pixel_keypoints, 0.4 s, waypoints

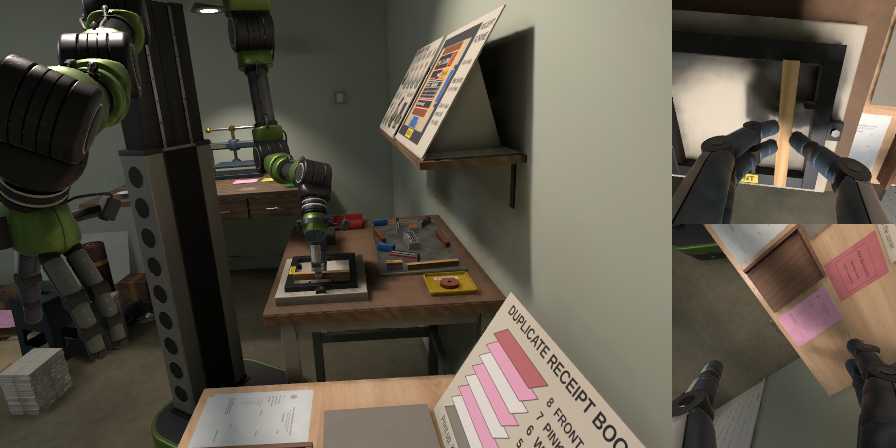R -296 110 476, 7 95 29, 86 9 -50, 126, tips 0 -75 146, 12 74 147, -12 74 147. L -43 115 1075, 6 94 33, -1 33 -94, 10, tips 0 14 145, 12 -13 146, -12 -13 146. Base. Camera 473, -7 -96 -29

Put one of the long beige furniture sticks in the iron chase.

R203492500199629500272669500 L478506504483576508482571499t500489496i500509497m500509497 B500500500
